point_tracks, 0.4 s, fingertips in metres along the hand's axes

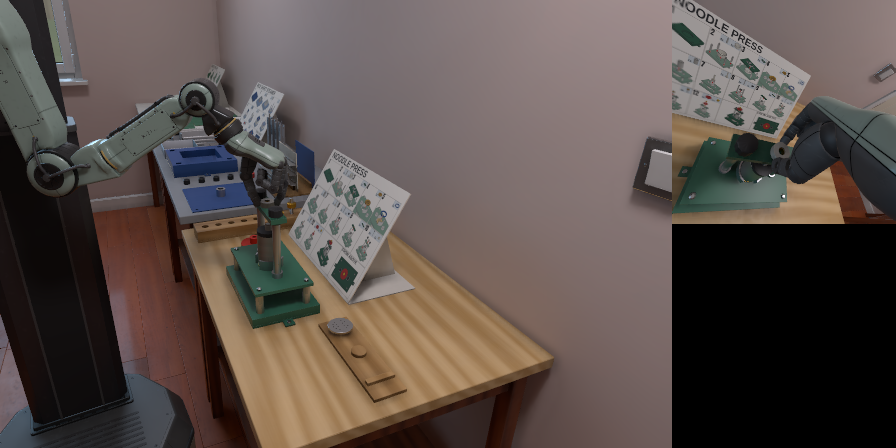R -158 -56 1079, -1 92 40, 100 -1 5, 12, tips 19 35 148, 21 79 150, 8 54 76, -14 51 67. Base. Camera 1397, 3 -91 -40
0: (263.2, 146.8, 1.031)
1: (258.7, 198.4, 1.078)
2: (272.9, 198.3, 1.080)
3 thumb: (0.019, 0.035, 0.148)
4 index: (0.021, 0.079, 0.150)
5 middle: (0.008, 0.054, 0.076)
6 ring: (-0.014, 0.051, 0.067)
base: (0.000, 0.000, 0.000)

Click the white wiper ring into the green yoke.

0: (263.3, 143.1, 1.027)
1: (258.3, 195.1, 1.075)
2: (273.3, 195.0, 1.077)
3 thumb: (0.019, 0.034, 0.148)
4 index: (0.021, 0.080, 0.150)
